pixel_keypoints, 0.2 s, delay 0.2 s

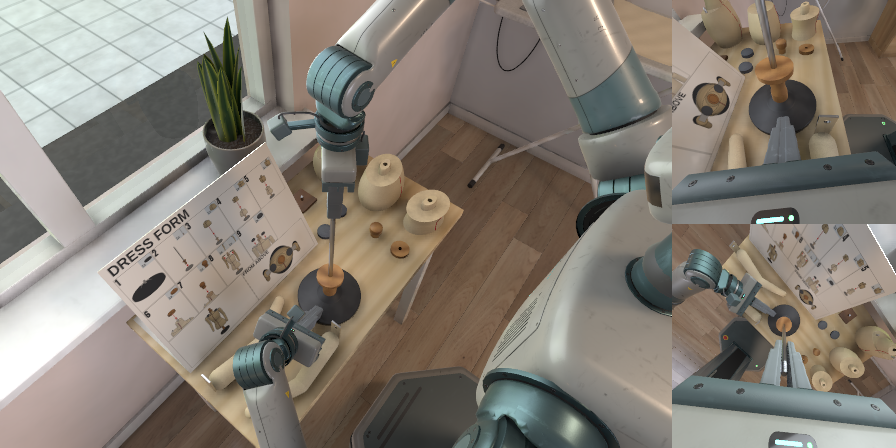R -4 -29 766, -4 58 81, -2 -81 58, 9. L -45 200 986, 33 -15 93, 88 40 -25, 0. Base. Camera 948, 4 -58 -81

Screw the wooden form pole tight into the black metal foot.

R498402501494480505499468497 L457663507483635506475630506 B500500500
